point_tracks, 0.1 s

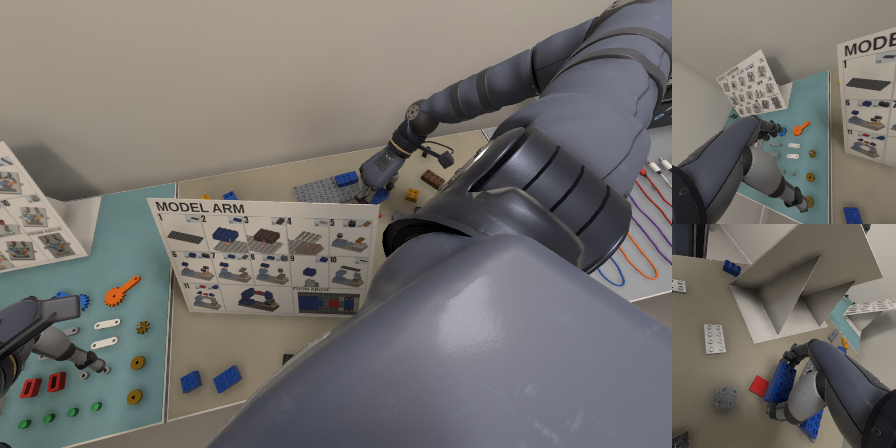R 106 -70 729, 0 47 88, -82 51 -27, 58, tips 15 10 124, 23 83 125, 6 83 125, -10 43 55, -22 42 51. L -379 162 410, 0 47 88, 72 61 -33, 96, tips 15 12 123, 21 -106 124, 4 -106 125, -13 -107 122, -28 -104 102. Base. Head -46 62. Camera 687, 0 -47 -88
0: (382.7, 166.5, 0.623)
1: (387.1, 189.3, 0.739)
2: (363.9, 203.6, 0.718)
3: (0.015, 0.010, 0.124)
4: (0.023, 0.083, 0.125)
5: (0.006, 0.083, 0.125)
6: (-0.010, 0.043, 0.055)
7: (-0.022, 0.042, 0.051)
10: (-12.1, 319.7, 0.304)
11: (95.0, 363.8, 0.391)
12: (61.5, 305.6, 0.429)
13: (0.015, 0.012, 0.123)
14: (0.021, -0.106, 0.124)
15: (0.004, -0.106, 0.125)
16: (-0.013, -0.107, 0.122)
17: (-0.028, -0.104, 0.102)
base: (0.000, 0.000, 0.000)
head: (-0.811, 1.079)

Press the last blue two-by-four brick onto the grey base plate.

0: (366.4, 154.7, 0.645)
1: (372.0, 181.1, 0.757)
2: (351.5, 189.7, 0.744)
3: (0.016, 0.036, 0.120)
4: (0.023, 0.070, 0.124)
5: (0.006, 0.070, 0.122)
7: (-0.021, 0.041, 0.051)
10: (-12.1, 319.8, 0.304)
11: (95.0, 363.8, 0.391)
12: (61.5, 305.6, 0.429)
